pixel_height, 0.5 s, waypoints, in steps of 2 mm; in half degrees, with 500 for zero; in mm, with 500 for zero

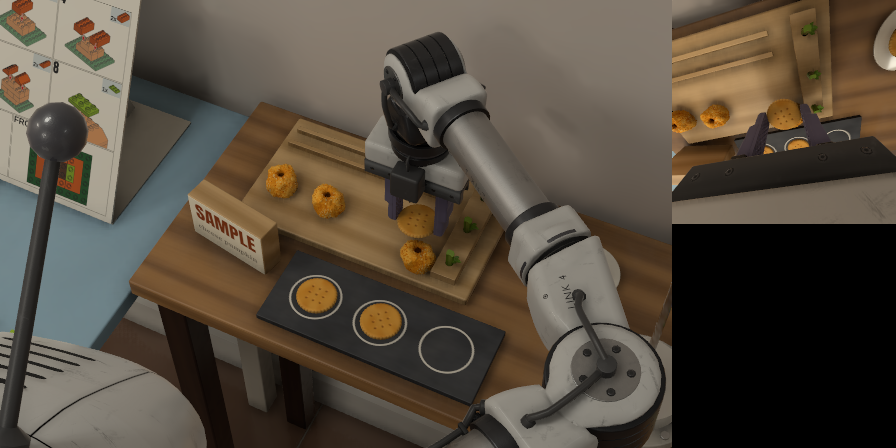R 65 992 777, 0 100 0, 89 0 -45, 45. Camera 1840, -2 79 61, 100 3 0

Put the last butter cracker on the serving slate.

R441291418500500500497
